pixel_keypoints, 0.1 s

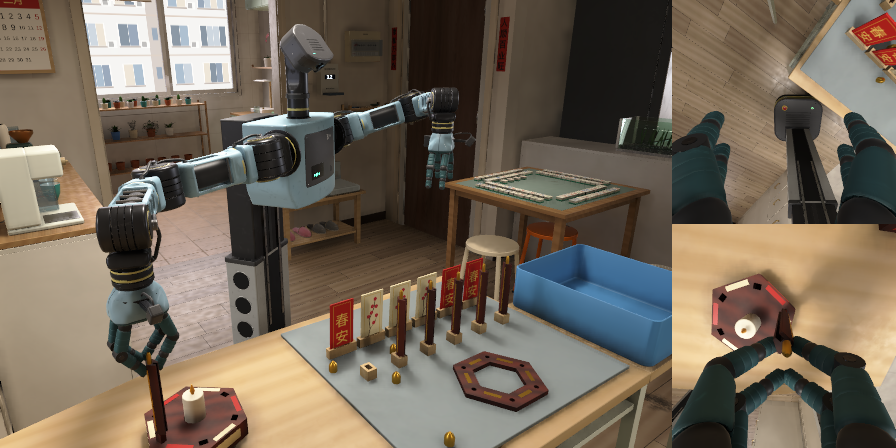R -301 216 782, 2 95 31, -77 21 -61, 7, tips 19 -11 130, 19 12 130, -19 5 128, -19 -5 128. L 297 -129 1415, 1 95 32, -37 30 -88, 112, tips 19 66 131, 19 -66 131, -19 -66 131, -19 66 131. Base. Camera 620, -1 -95 -32

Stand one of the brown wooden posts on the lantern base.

R301605506318704502305710507t500517492i500472483m500478486r500522486 L604369500 B500500500
